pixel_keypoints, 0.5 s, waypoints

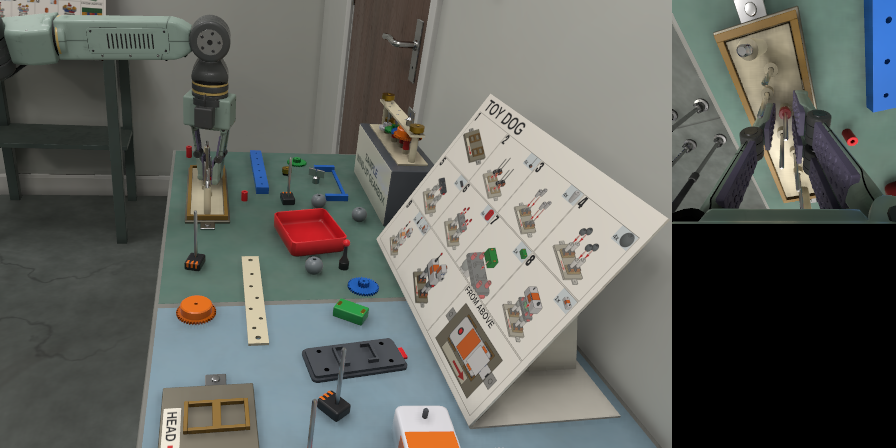R -239 -100 1141, -10 88 46, 99 13 -2, 16. Base. Camera 497, 10 -88 -46

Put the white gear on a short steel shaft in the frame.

R374304487362396487385400487 B500500500
